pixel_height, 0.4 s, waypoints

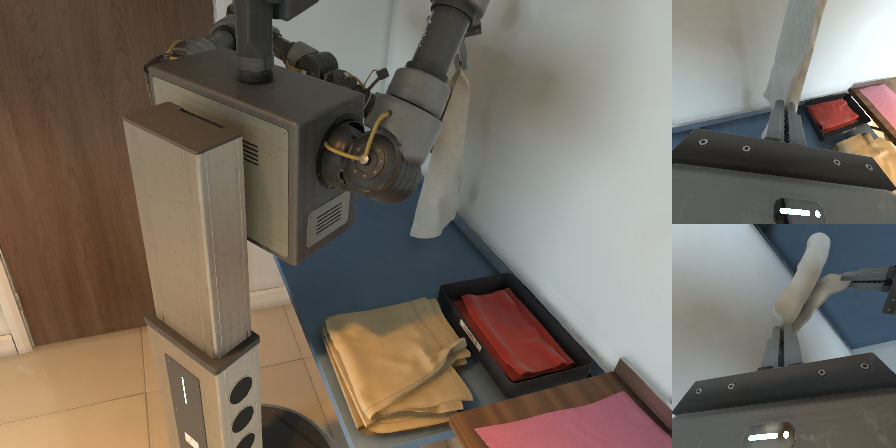R 306 395 1265, 35 92 16, -93 32 20, 4. L 221 576 1297, 90 40 -14, -16 1 -99, 3. Base. Camera 924, 3 56 83, 100 -5 0

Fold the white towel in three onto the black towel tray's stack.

R463064530498476492503 L407123361502521508497 B500500500
